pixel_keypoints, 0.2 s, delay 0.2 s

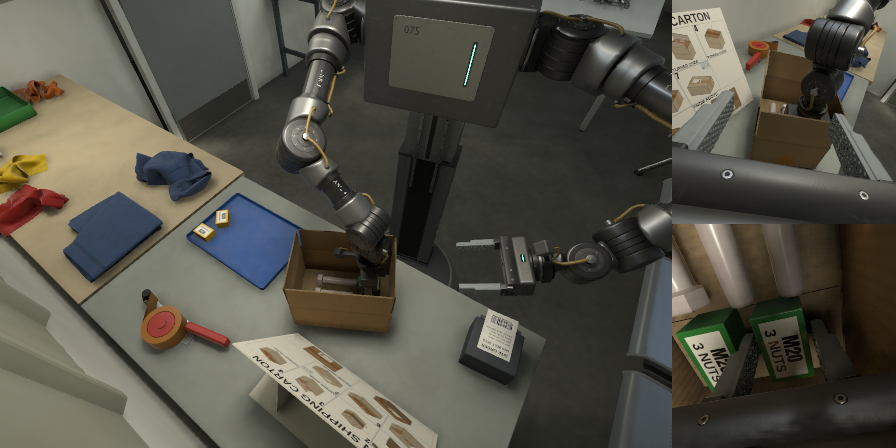R 94 179 1013, 5 63 78, 10 -78 62, 49. L 262 88 713, -94 7 33, 16 -77 62, 90. Base. Camera 941, -4 -63 -78

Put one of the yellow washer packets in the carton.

R532554493 L691559500 B500500500
